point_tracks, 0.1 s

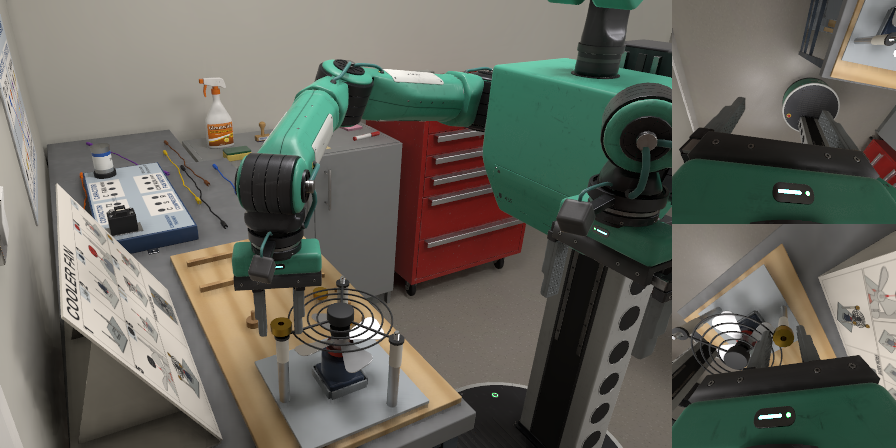R -76 138 726, 0 90 44, -99 5 -10, 37. L 282 98 576, 0 89 45, -45 -40 80, 110. Base. Camera 605, 1 -90 -44
0: (275.7, 247.0, 0.672)
1: (300.3, 322.0, 0.728)
2: (258.8, 324.7, 0.723)
10: (619.7, 213.2, 0.523)
11: (546.8, 283.0, 0.628)
12: (647.6, 347.1, 0.525)
base: (0.000, 0.000, 0.000)

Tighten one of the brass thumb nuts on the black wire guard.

0: (276.1, 247.2, 0.672)
1: (300.3, 320.2, 0.732)
2: (259.5, 326.8, 0.719)
10: (619.6, 213.1, 0.523)
11: (546.9, 283.0, 0.628)
12: (647.7, 347.1, 0.525)
